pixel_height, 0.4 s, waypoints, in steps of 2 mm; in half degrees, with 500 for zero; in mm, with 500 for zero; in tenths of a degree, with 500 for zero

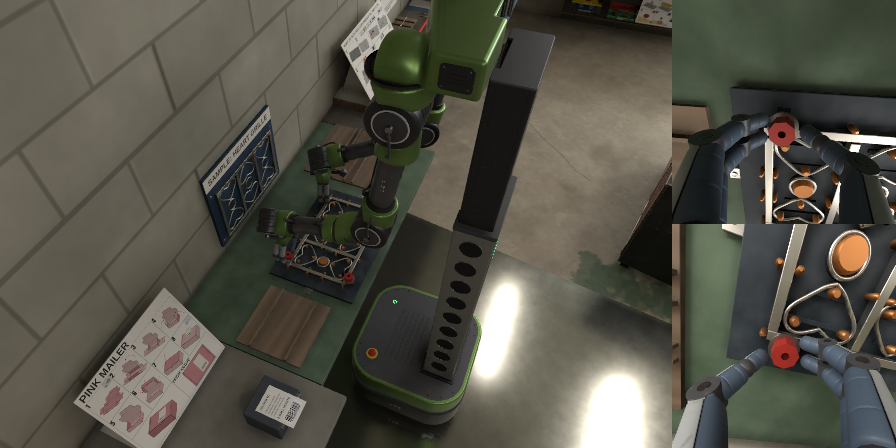R -91 1364 1295, 0 100 -7, -5 -7 -100, 35, tips 0 -26 145, 12 25 146, -12 26 147. L -212 1365 1029, -3 100 -5, 45 6 89, 34, tips 0 26 146, 12 -25 146, -12 -26 147. Base. Camera 2211, -3 76 65, 100 4 0

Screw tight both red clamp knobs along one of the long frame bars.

R324194423500408501491t500504501i500496501m500495500 L287253423500409500489t500494500i500504501m500505500 B500500500
